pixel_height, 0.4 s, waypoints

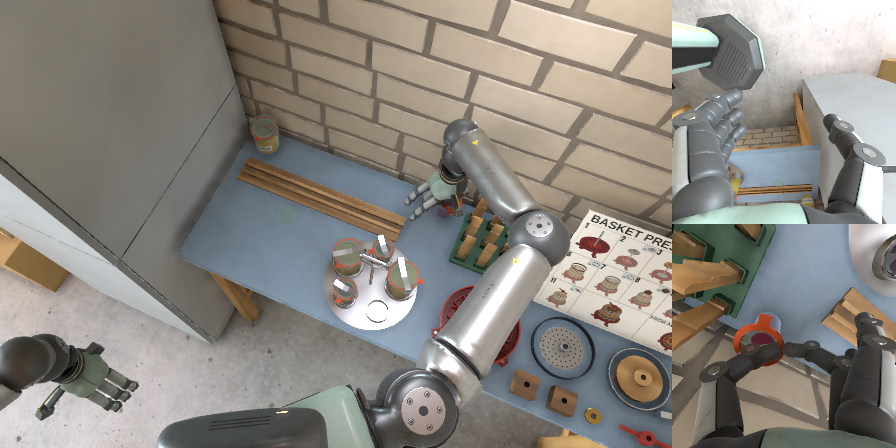R 260 1179 590, 0 100 -1, -97 0 -23, 2, tips 0 -13 129, 23 83 143, 0 7 130, -23 82 143. L -478 1046 132, 0 100 -1, -82 1 58, 94, tips 0 57 145, 23 -54 147, 0 -55 147, -23 -54 147. Base. Camera 1291, -1 91 41, 100 1 0

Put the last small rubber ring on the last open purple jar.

R441200108500468500498t500502498i500500500m500495498r500500500 L104377244500500501499t500501500i500500500m500500500r500500500 B500500500
